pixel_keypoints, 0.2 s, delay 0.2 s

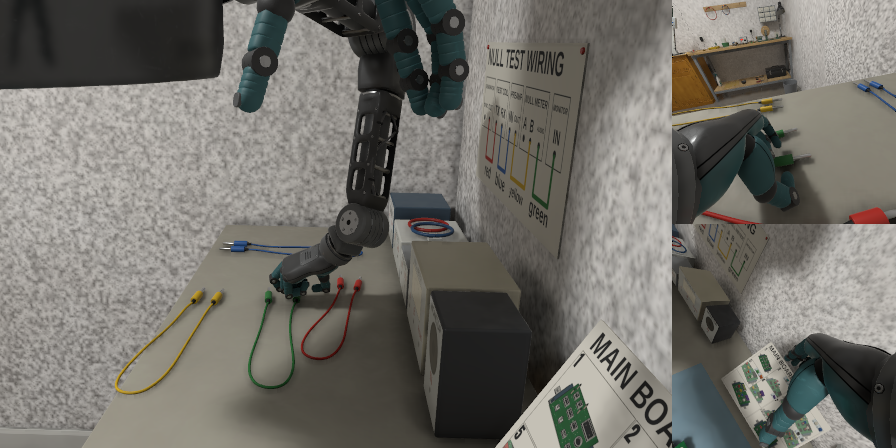R 5 -81 367, -1 99 17, 93 -5 35, 96, tips 15 -12 123, 21 106 124, 4 106 125, -13 107 122. L -70 137 1176, -6 74 67, 100 0 9, 25, tips 16 -19 107, 17 -74 108, 6 -43 74, -10 -40 66. Base. Camera 495, 2 -96 -30

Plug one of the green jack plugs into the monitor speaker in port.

R508082500 L463544500472606500453606500t500495500i500506500m500500500r500499500 B500500500
